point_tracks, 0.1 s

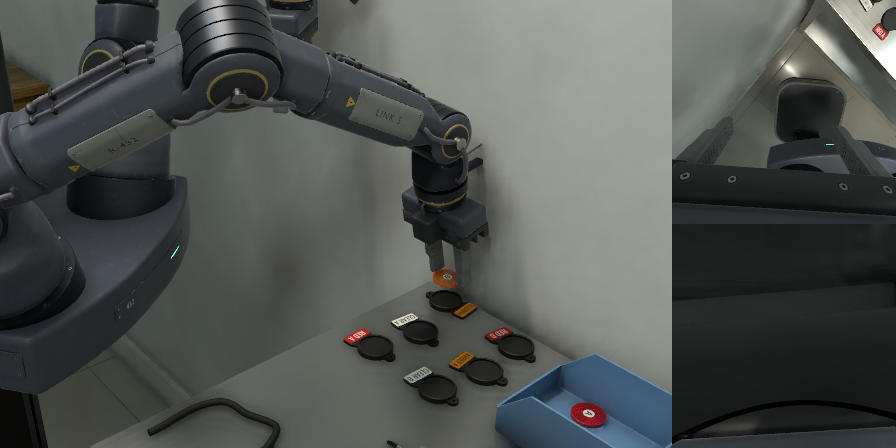R 157 62 1164, 16 79 59, 65 36 -67, 39. L -62 -191 1205, -1 88 47, -23 45 -86, 110. Camera 653, 0 -88 -47
0: (441.4, 197.9, 1.093)
1: (433.5, 259.9, 1.184)
2: (465.4, 276.9, 1.144)
10: (290.3, 4.6, 1.149)
11: (278.7, 104.2, 1.149)
12: (304.0, 75.4, 1.261)

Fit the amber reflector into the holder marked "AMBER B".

0: (439.3, 202.4, 1.097)
1: (433.9, 263.4, 1.187)
2: (464.3, 279.6, 1.149)
10: (290.0, 4.6, 1.149)
11: (278.4, 104.2, 1.149)
12: (303.8, 75.3, 1.261)
